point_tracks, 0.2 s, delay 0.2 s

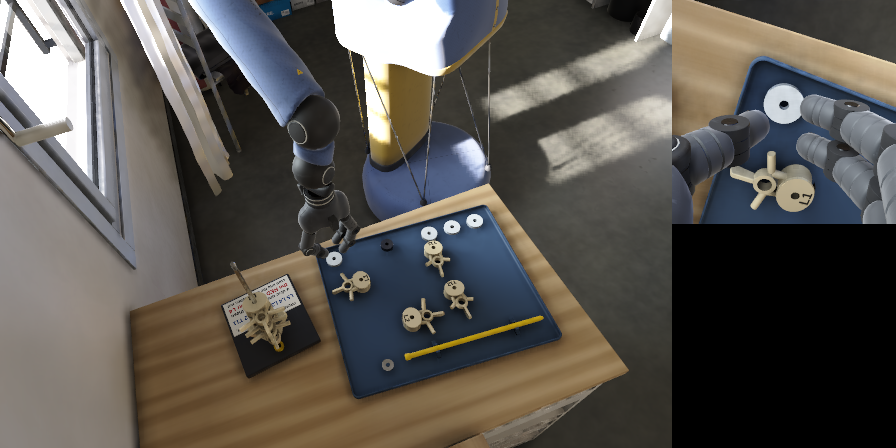R -10 51 1039, 12 58 80, 84 -49 23, 21, tips 0 -22 177, 15 21 178, -15 21 178. Base. Camera 935, -11 -58 -81
0: (323.4, 214.1, 0.943)
1: (323.0, 249.9, 1.035)
2: (338.0, 241.1, 1.044)
3: (0.000, -0.022, 0.177)
4: (0.015, 0.021, 0.178)
5: (-0.015, 0.021, 0.178)
base: (0.000, 0.000, 0.000)

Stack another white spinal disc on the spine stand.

0: (325.5, 223.7, 0.970)
1: (325.0, 257.8, 1.062)
2: (339.5, 249.1, 1.071)
4: (0.015, 0.021, 0.179)
base: (0.000, 0.000, -0.001)
